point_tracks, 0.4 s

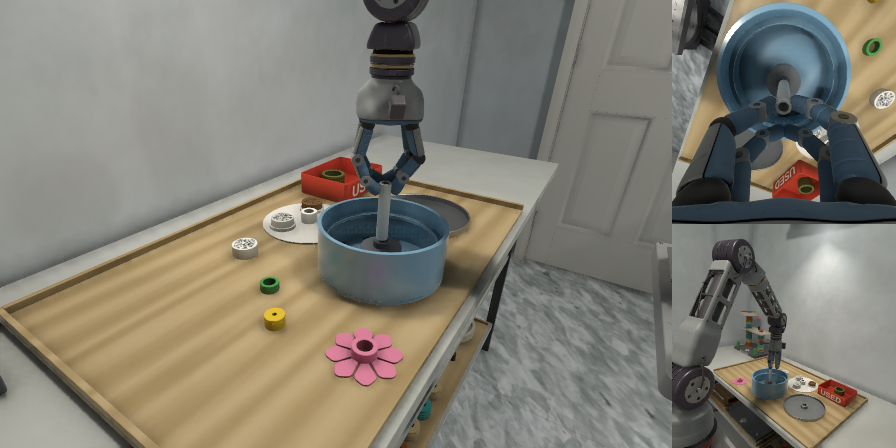R 72 -64 605, -1 90 44, -100 0 -3, 11, tips 18 -14 146, 18 13 146, -18 5 143, -18 -6 144. Base. Camera 362, 1 -90 -44
0: (388.6, 98.0, 0.552)
1: (393.1, 180.3, 0.605)
2: (372.5, 180.2, 0.605)
3: (0.018, -0.014, 0.146)
4: (0.018, 0.013, 0.146)
5: (-0.018, 0.005, 0.143)
6: (-0.018, -0.006, 0.144)
base: (0.000, 0.000, 0.000)

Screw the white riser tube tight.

0: (400.0, 99.9, 0.545)
1: (398.0, 184.9, 0.591)
2: (388.4, 181.1, 0.605)
3: (0.018, -0.002, 0.141)
4: (0.018, -0.004, 0.138)
5: (-0.018, -0.004, 0.138)
6: (-0.018, 0.004, 0.139)
